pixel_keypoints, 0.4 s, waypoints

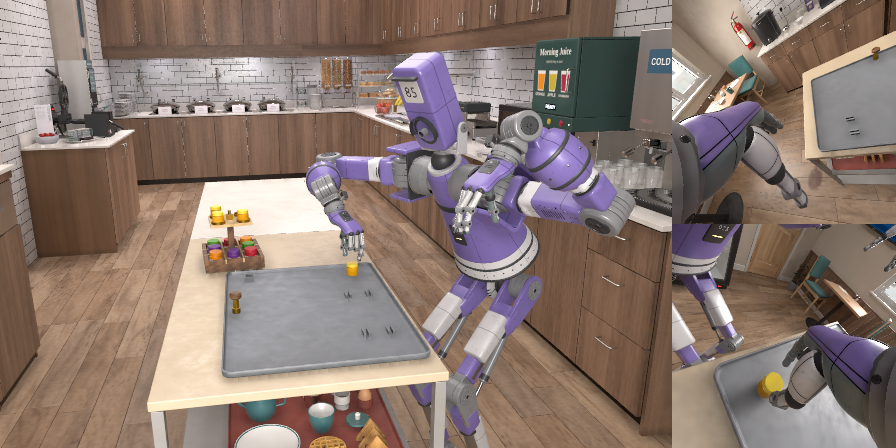R 49 93 1766, 2 96 27, 68 19 -71, 28, tips 15 17 124, 15 77 126, 6 44 74, -10 40 66. L 304 -4 1239, 2 96 27, 83 -16 53, 96, tips 15 12 123, 21 -106 124, 4 -106 125, -13 -107 122. Base. Camera 632, -2 -96 -27

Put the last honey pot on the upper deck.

R515499503511553501519557505t500505500i500495500m500500500r500500500 L642414500
